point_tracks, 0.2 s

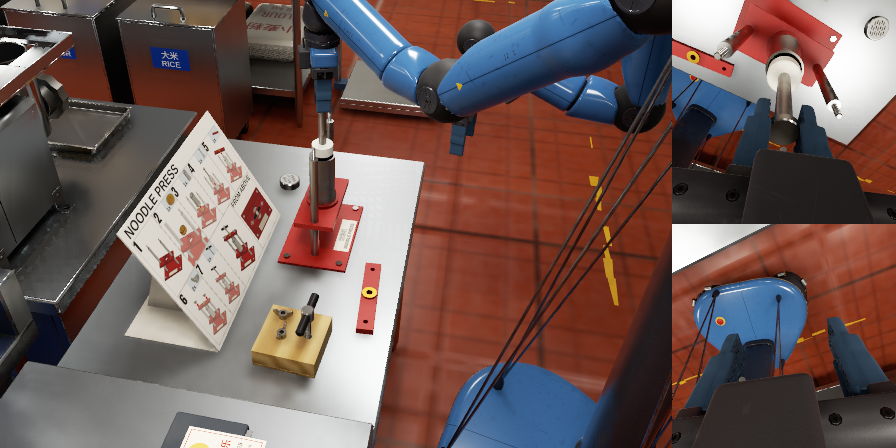R 269 -180 1414, 0 77 63, 40 -58 71, 74. L -26 -240 1300, -1 77 63, -10 -63 77, 25. Base. Camera 1698, 1 -77 -63
0: (468.6, 87.5, 1.338)
1: (455.1, 149.4, 1.380)
2: (467.0, 127.8, 1.447)
10: (321.8, 43.0, 1.224)
11: (320.9, 95.2, 1.318)
12: (322.9, 106.5, 1.283)
base: (0.000, 0.000, 0.000)

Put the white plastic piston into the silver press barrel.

10: (321.2, 48.3, 1.231)
11: (320.9, 103.0, 1.315)
12: (321.8, 108.0, 1.299)
